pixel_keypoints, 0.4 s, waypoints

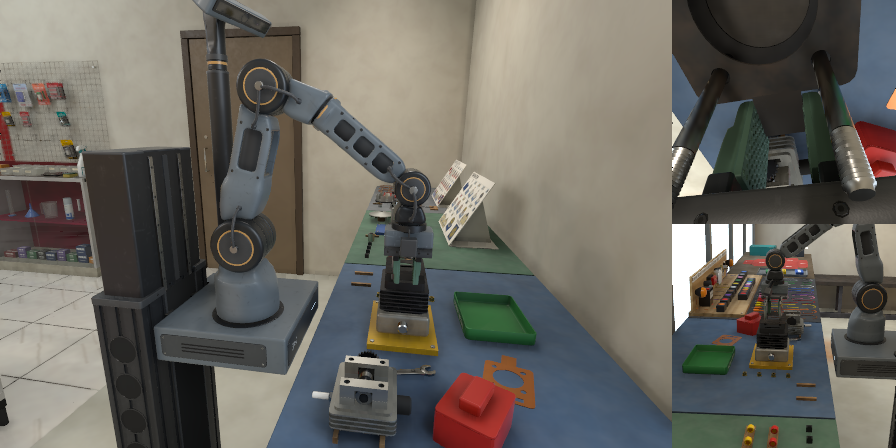R 147 109 772, -1 97 24, 99 5 -15, 27. Base. Camera 456, 1 -97 -25

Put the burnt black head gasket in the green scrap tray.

R575430471561516472581518472 B500500500
